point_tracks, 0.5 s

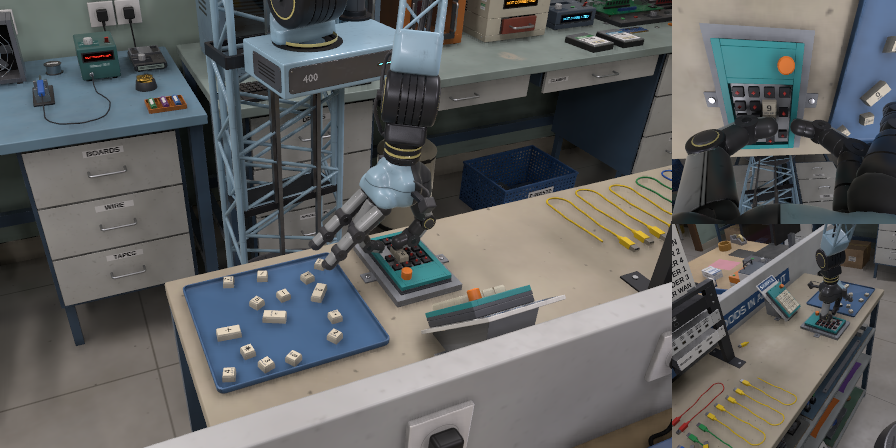R 91 43 1117, -8 85 52, -92 13 -36, 15, tips 0 -20 157, 30 124 157, 0 18 160, -30 125 157. Camera 686, 1 -84 -55
0: (395.9, 187.3, 1.055)
1: (395.6, 245.9, 1.124)
2: (378.0, 248.8, 1.111)
3: (0.000, -0.020, 0.157)
4: (0.030, 0.124, 0.157)
5: (0.000, 0.018, 0.160)
6: (-0.030, 0.125, 0.157)

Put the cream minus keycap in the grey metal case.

0: (371.8, 179.1, 1.026)
1: (372.0, 238.8, 1.097)
2: (357.7, 245.8, 1.073)
3: (0.000, -0.021, 0.158)
5: (0.000, 0.019, 0.160)
